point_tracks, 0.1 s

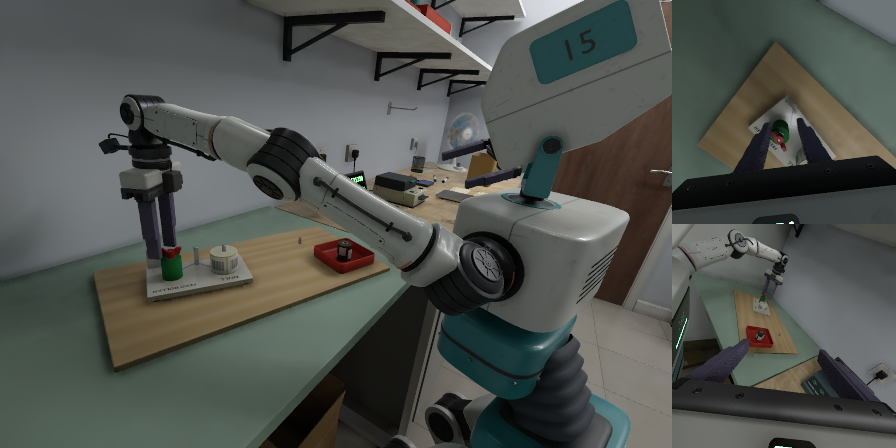R 327 -148 866, -96 27 0, -19 -66 73, 128. L -355 46 660, -8 93 36, 2 -36 93, 48. Base. Camera 402, 9 -93 -36
0: (499.5, 155.7, 0.866)
1: (470.1, 183.5, 0.812)
2: (444.6, 154.0, 0.920)
10: (154.5, 188.8, 0.617)
11: (169.8, 238.9, 0.691)
12: (152.4, 252.9, 0.628)
base: (0.000, 0.000, 0.000)

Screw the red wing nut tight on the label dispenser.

0: (499.9, 155.6, 0.865)
1: (470.5, 183.4, 0.811)
2: (445.0, 153.9, 0.919)
10: (162.0, 190.8, 0.607)
11: (176.0, 241.4, 0.681)
12: (159.1, 255.8, 0.618)
